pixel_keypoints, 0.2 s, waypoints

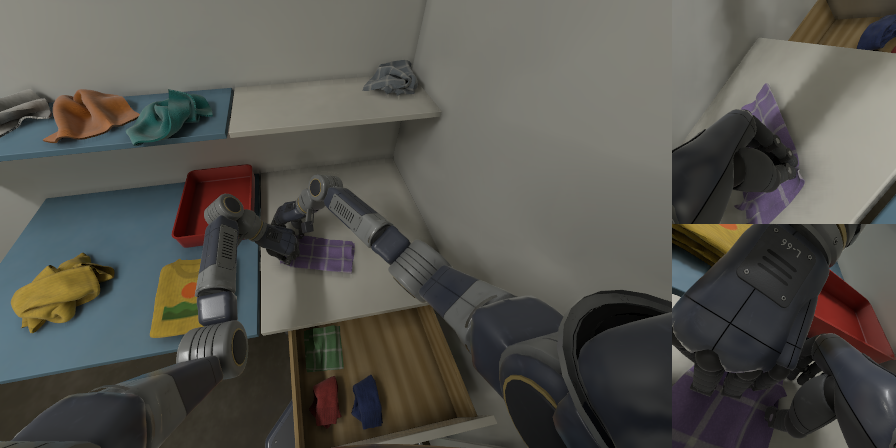R -144 33 803, -2 61 79, -99 -13 8, 43, tips 15 18 124, 21 76 125, 4 75 125, -12 75 122, -28 78 109. L -143 107 752, 5 55 84, -99 -9 12, 0, tips 14 -40 125, 22 -49 125, 4 -48 125, -13 -47 122, -28 -49 109. Base. Head -10 52. Camera 1440, 0 -61 -79

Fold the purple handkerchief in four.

R448477499462516500444512499t500500500i500500500m500500500r500500500l500500500 L442521500448552500454553500t507456474i496524487m501512493r500500500l500500500 B500500500
